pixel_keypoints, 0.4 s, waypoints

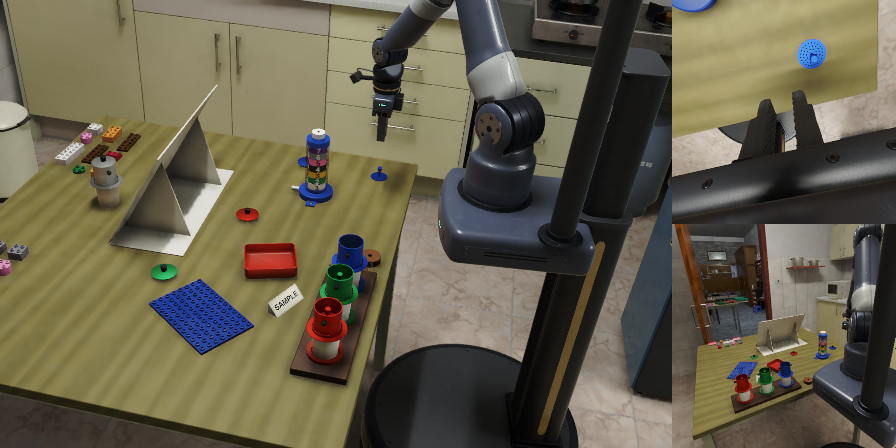R 118 -231 1897, -5 83 56, 19 -54 82, 19. Base. Camera 1813, 5 -82 -57

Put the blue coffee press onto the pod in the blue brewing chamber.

R548328542542395541545385540 B500500500
